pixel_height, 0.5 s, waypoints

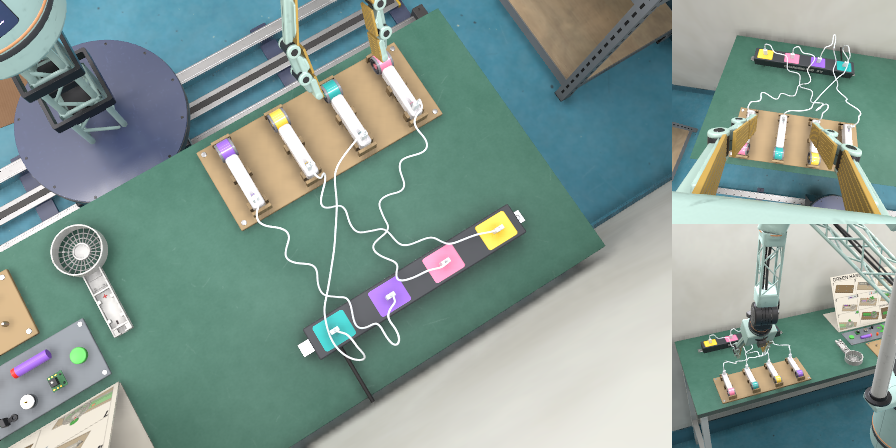R 22 823 415, 27 87 -42, -85 1 -53, 105. Base. Camera 1024, 1 98 20, 100 -1 0

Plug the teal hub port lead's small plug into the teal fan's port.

R344044255500500501571 B500499500
